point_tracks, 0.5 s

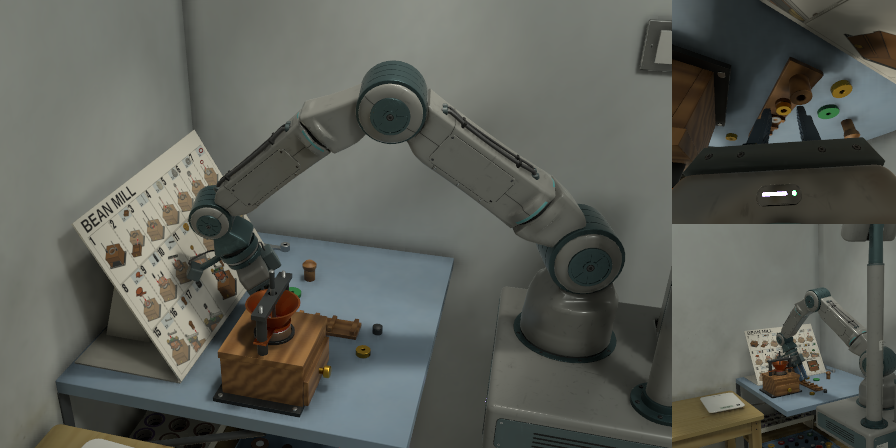R -100 145 1331, 45 74 51, -26 -44 86, 36. Camera 767, 1 -89 -46
0: (244.7, 256.5, 1.270)
1: (282.0, 313.0, 1.307)
2: (275.8, 296.5, 1.355)

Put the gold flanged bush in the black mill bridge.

0: (244.7, 256.6, 1.270)
1: (279.9, 307.7, 1.322)
2: (277.7, 301.7, 1.340)
